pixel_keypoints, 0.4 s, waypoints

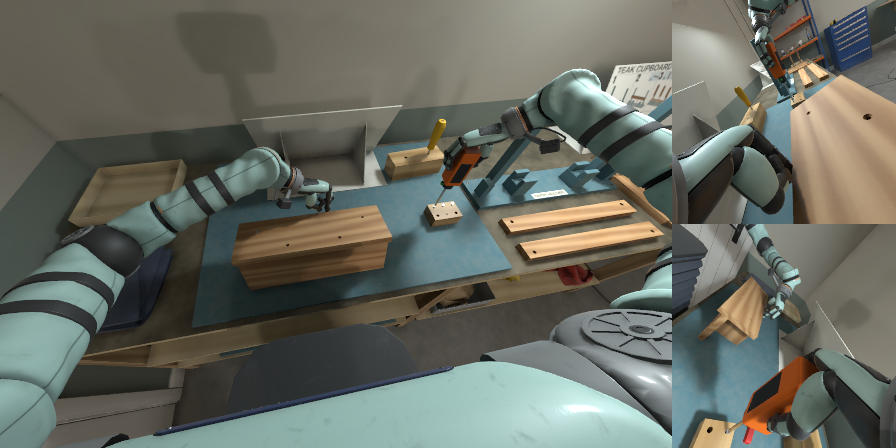R 303 -140 552, -9 59 80, -96 -26 8, 34, tips 4 14 103, 18 59 105, 8 62 107. L -26 -35 595, 22 69 69, -84 49 -23, 0, tips 18 -37 68, 14 -41 105, 5 -36 63. Base. Head -10 52. Camera 595, 1 -56 -83

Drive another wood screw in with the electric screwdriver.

R651345505629418505613412503t510546479i499470485m497474490 L476421500486481500492476500t500500500i499499500m500500500 B500500500 E501500
